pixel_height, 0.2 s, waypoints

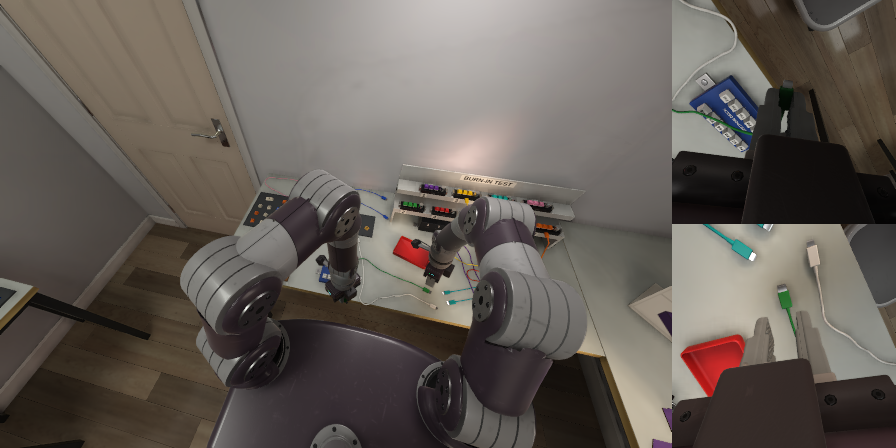R 335 812 349, 11 99 -9, -60 -1 -80, 24. L 22 779 278, 2 100 -2, -81 0 -58, 11. Base. Camera 905, 0 81 59, 100 0 0

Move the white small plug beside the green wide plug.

R431279092500500500500 L342295126500500500489 B500500500
